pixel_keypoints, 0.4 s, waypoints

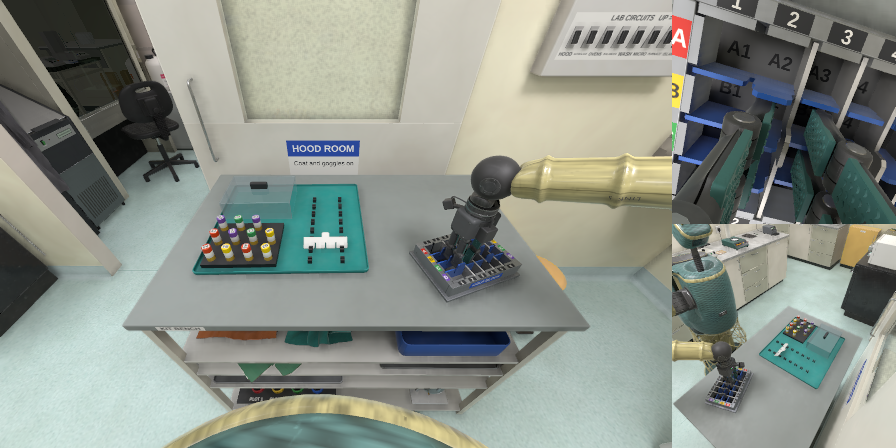R 318 80 662, 0 75 67, 94 -23 25, 24. Head 11 42. Camera 554, 0 -75 -66

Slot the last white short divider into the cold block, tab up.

R634466465612529462625521466 E500500
